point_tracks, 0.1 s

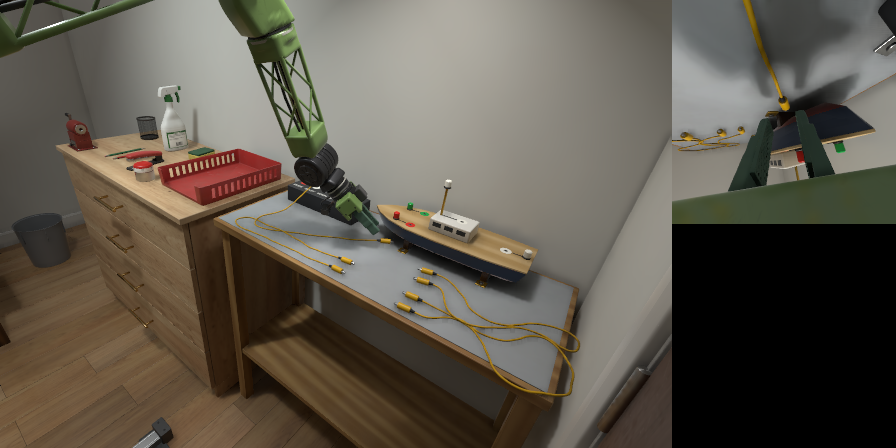R 111 14 935, 66 68 31, 8 -47 88, 31. Base. Camera 1345, 6 -88 -48
0: (347.0, 197.3, 0.899)
1: (375.8, 232.9, 0.913)
2: (375.3, 223.9, 0.958)
base: (0.000, 0.000, 0.000)

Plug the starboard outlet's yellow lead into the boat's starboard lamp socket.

0: (348.3, 199.1, 0.901)
1: (377.0, 234.0, 0.918)
2: (376.5, 225.9, 0.958)
